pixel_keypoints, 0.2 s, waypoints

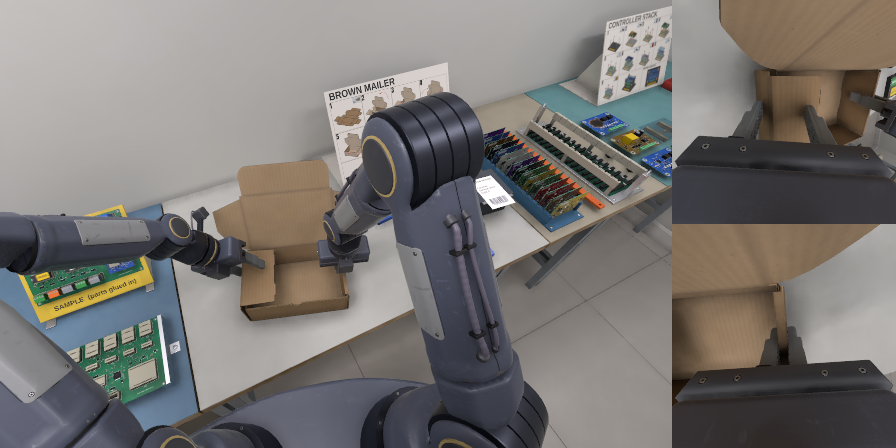R 14 109 802, -3 50 87, 99 -11 9, 9. L -205 103 761, 46 36 81, 88 -32 -35, 55. Base. Head -10 52. Camera 1545, 0 -62 -79

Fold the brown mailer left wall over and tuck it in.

R507532500500565500508562499 L380542500426560509403570499 B500500500 E499500
